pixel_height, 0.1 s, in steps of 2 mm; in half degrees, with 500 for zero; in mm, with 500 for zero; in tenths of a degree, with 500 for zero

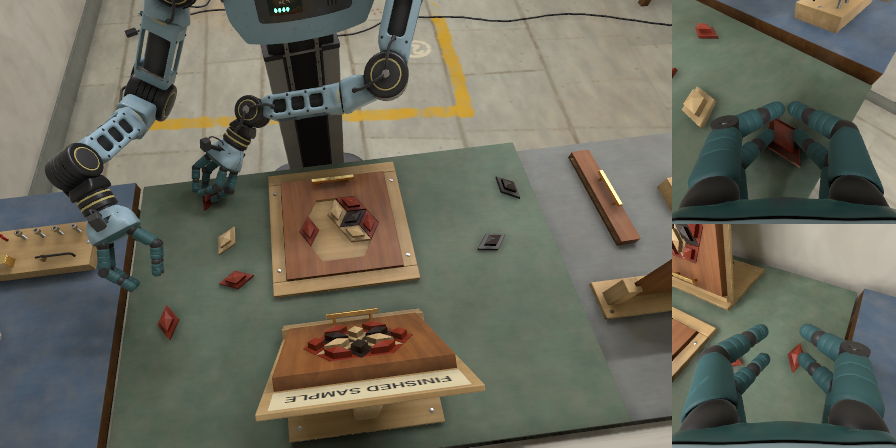R -377 683 285, 45 57 -68, -83 0 -55, 32, tips 19 -24 131, 19 24 131, -19 24 131, -19 -24 131. L -344 800 543, -59 55 -60, -72 -1 70, 2, tips 19 11 128, 19 -7 127, -19 -18 131, -19 17 131. Base. Camera 1653, -4 87 49, 100 4 0

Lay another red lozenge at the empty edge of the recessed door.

R143274485i500500500m500500500r500499500 L202189432500500500502t500500501i500500500m500512495r500487495 B500500500
